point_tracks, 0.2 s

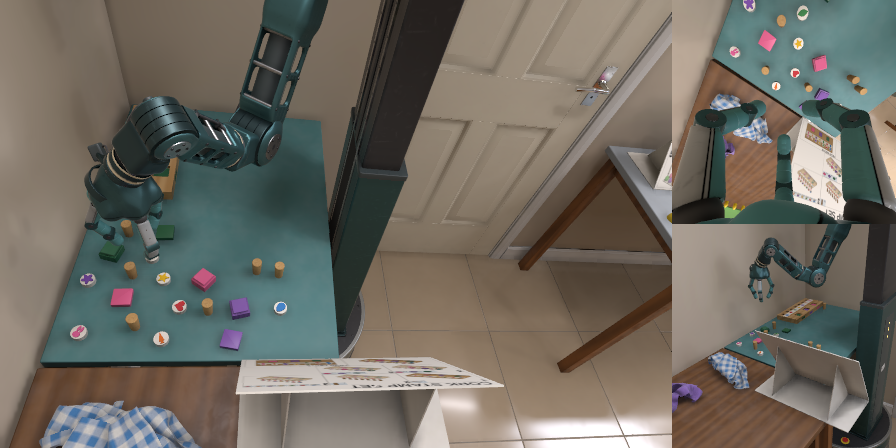R -328 22 729, -16 62 77, 97 -4 24, 50, tips 0 -33 153, 29 17 153, -28 16 152. Base. Camera 919, 16 -62 -77
0: (122.9, 187.0, 0.637)
1: (115.5, 237.4, 0.721)
2: (160.4, 235.3, 0.737)
3: (0.000, -0.033, 0.153)
4: (0.029, 0.017, 0.153)
5: (-0.028, 0.016, 0.152)
base: (0.000, 0.000, 0.000)

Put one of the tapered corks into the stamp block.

0: (157.1, 198.1, 0.667)
1: (146.5, 242.7, 0.754)
2: (188.5, 245.4, 0.764)
5: (-0.029, 0.016, 0.153)
base: (0.000, 0.000, 0.001)
